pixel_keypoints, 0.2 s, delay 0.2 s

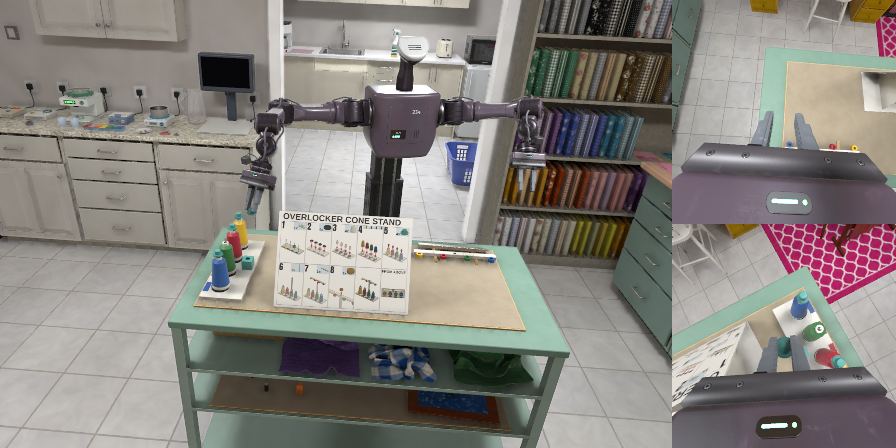R -282 -54 1633, -25 97 1, -89 -24 39, 17. L 657 -124 1699, -8 99 -13, -100 -7 6, 30. Base. Camera 1808, 4 -89 -46

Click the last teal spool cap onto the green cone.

R402444517394496518388493517 L689395500 B500500500
